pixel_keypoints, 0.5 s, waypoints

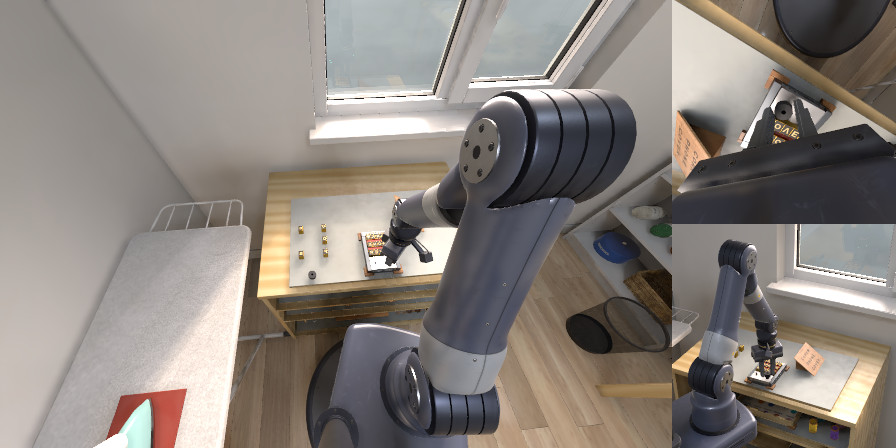R 173 104 732, 0 57 82, -61 65 -45, 30. Base. Head 15 55. Camera 724, 0 -57 -82

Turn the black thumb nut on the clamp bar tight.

R563518501550539503560558499 B500500500
